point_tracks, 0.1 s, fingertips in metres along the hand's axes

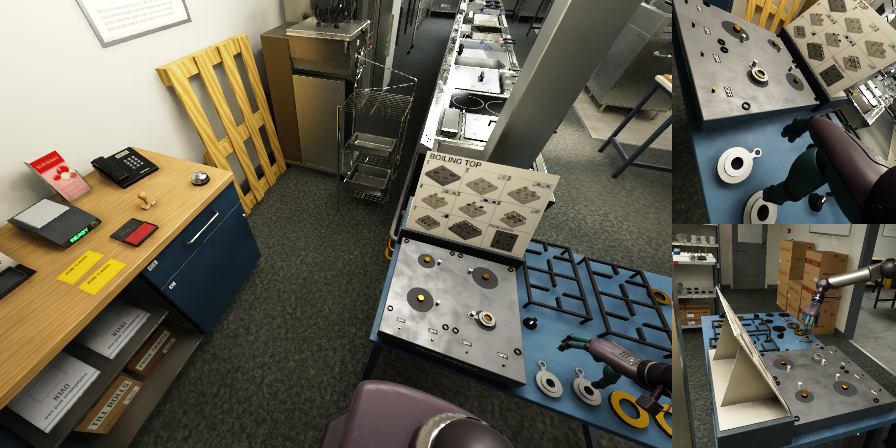R 657 380 696, 0 66 75, -31 -71 63, 80, tips 15 -1 125, 24 94 125, 6 94 126, -10 40 66, -21 39 60. Base. Camera 885, 0 -66 -75
0: (615.4, 351.0, 0.606)
1: (596.7, 384.5, 0.665)
2: (563.0, 345.2, 0.728)
3 thumb: (0.015, -0.001, 0.125)
4 index: (0.024, 0.094, 0.125)
5 middle: (0.006, 0.094, 0.126)
6 ring: (-0.010, 0.040, 0.066)
7 little: (-0.021, 0.039, 0.060)
base: (0.000, 0.000, 0.000)

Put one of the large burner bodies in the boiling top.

0: (636.8, 370.5, 0.603)
1: (616.3, 402.3, 0.662)
2: (580.3, 361.5, 0.724)
3 thumb: (0.015, -0.001, 0.124)
4 index: (0.023, 0.094, 0.126)
5 middle: (0.006, 0.095, 0.125)
